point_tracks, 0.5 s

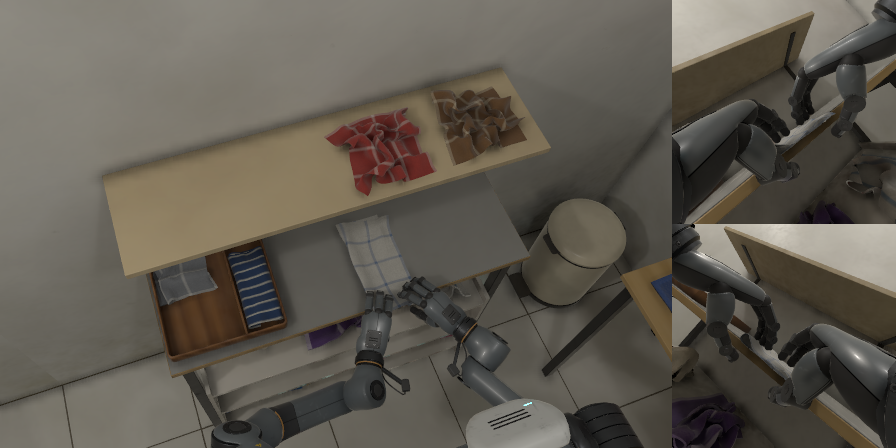R 179 187 1614, -58 -15 80, -45 -75 -48, 44, tips 17 16 123, 26 77 124, 6 77 124, -15 77 121. L 110 205 1602, 8 -35 93, -12 93 36, 44, tips 17 -17 124, 26 -77 125, 6 -77 125, -15 -77 121. Base. Camera 1501, 3 -48 -88
0: (444.7, 313.7, 1.518)
1: (414.4, 309.8, 1.629)
2: (403.8, 291.3, 1.599)
3: (0.017, 0.016, 0.123)
4: (0.026, 0.077, 0.124)
5: (0.006, 0.077, 0.124)
6: (-0.015, 0.077, 0.121)
10: (379.9, 334.0, 1.490)
11: (379.0, 320.4, 1.613)
12: (382.7, 297.0, 1.591)
13: (0.017, -0.017, 0.124)
14: (0.026, -0.077, 0.125)
15: (0.006, -0.077, 0.125)
16: (-0.015, -0.077, 0.121)
base: (0.000, 0.000, 0.000)

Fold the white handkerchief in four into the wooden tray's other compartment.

0: (442.6, 307.6, 1.520)
1: (412.3, 304.4, 1.630)
2: (402.5, 287.3, 1.604)
3: (0.017, 0.019, 0.124)
4: (0.026, 0.075, 0.124)
5: (0.006, 0.075, 0.124)
6: (-0.015, 0.075, 0.121)
10: (379.0, 327.2, 1.494)
11: (378.3, 314.2, 1.616)
12: (381.6, 292.9, 1.597)
13: (0.017, -0.019, 0.124)
14: (0.026, -0.074, 0.125)
15: (0.006, -0.074, 0.125)
16: (-0.015, -0.074, 0.121)
